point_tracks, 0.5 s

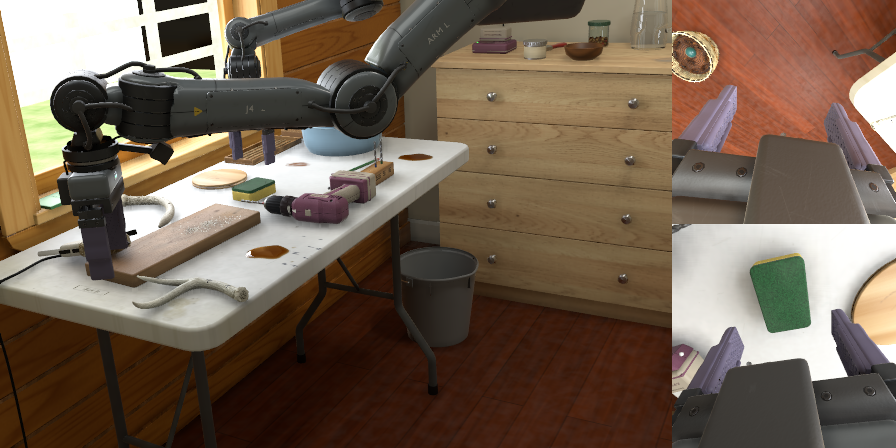R -199 -163 1970, 7 94 35, -79 -16 59, 94. L -302 41 1093, 7 93 35, -7 -34 94, 94. Base. Camera 1362, -7 -93 -35
0: (247.2, 106.2, 1.928)
1: (270.1, 158.0, 1.937)
2: (235.3, 152.7, 2.003)
10: (93.2, 167.3, 1.051)
11: (116.1, 238.1, 1.146)
12: (100.0, 270.6, 1.040)
base: (0.000, 0.000, 0.000)

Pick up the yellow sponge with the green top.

0: (245.9, 111.8, 1.931)
1: (267.9, 163.4, 1.941)
2: (234.7, 158.3, 2.004)
10: (93.2, 167.3, 1.051)
11: (116.2, 238.0, 1.146)
12: (100.0, 270.6, 1.040)
